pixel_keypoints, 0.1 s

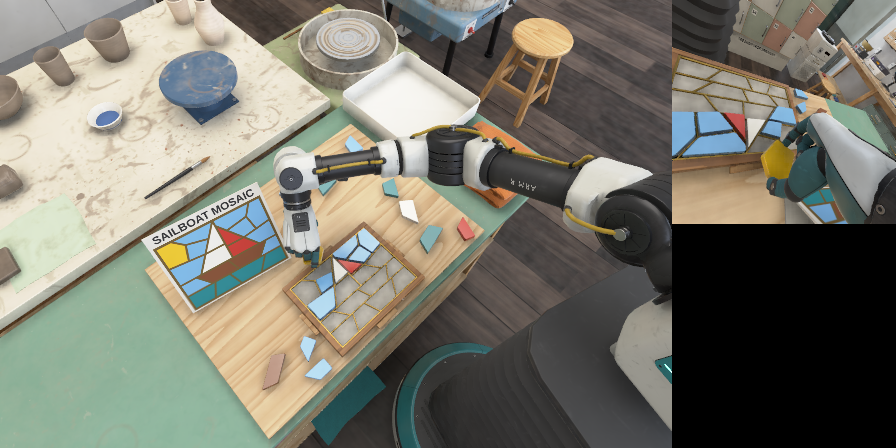R -56 66 942, 2 50 86, 15 85 -50, 33, tips 15 12 124, 15 76 125, 6 45 63, -10 42 56, -22 42 51. Base. Camera 924, -1 -49 -87

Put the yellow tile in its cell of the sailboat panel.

R471503499475530495477552504t501516498i502485497m500499500r499500501l500500500 B473477552
